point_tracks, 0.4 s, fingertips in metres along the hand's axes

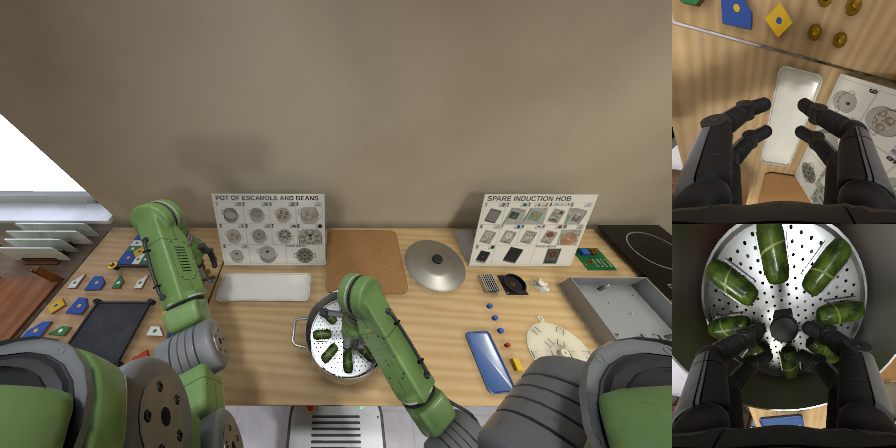R 50 309 647, 0 65 76, 8 -75 65, 39, tips 18 -27 147, 18 28 147, -18 22 145, -18 -22 145. L -405 151 704, 0 65 76, -21 -74 64, 29, tips 19 22 146, 18 -23 146, -18 -22 146, -18 22 146. Base. Head 0 49. Camera 824, 0 -65 -76
0: (354.9, 315.7, 0.556)
1: (351.9, 341.1, 0.628)
2: (352.4, 319.2, 0.666)
3 thumb: (0.018, -0.027, 0.147)
4 index: (0.018, 0.028, 0.147)
5 middle: (-0.018, 0.022, 0.145)
6 ring: (-0.018, -0.022, 0.145)
10: (186.7, 249.8, 0.612)
11: (207.2, 264.4, 0.719)
12: (204.7, 278.1, 0.688)
13 thumb: (0.019, 0.022, 0.146)
14 index: (0.018, -0.023, 0.146)
15 middle: (-0.018, -0.022, 0.146)
16 ring: (-0.018, 0.022, 0.146)
base: (0.000, 0.000, 0.000)
head: (0.001, 0.861)

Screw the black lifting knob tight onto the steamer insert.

0: (354.5, 313.8, 0.559)
1: (353.9, 339.2, 0.631)
2: (349.9, 317.8, 0.669)
3 thumb: (0.018, -0.028, 0.147)
4 index: (0.018, 0.027, 0.147)
5 middle: (-0.018, 0.027, 0.147)
6 ring: (-0.018, -0.026, 0.146)
10: (186.7, 249.8, 0.613)
11: (207.2, 264.4, 0.719)
12: (204.6, 278.1, 0.688)
14 index: (0.018, -0.022, 0.146)
16 ring: (-0.018, 0.021, 0.146)
head: (-0.002, 0.861)
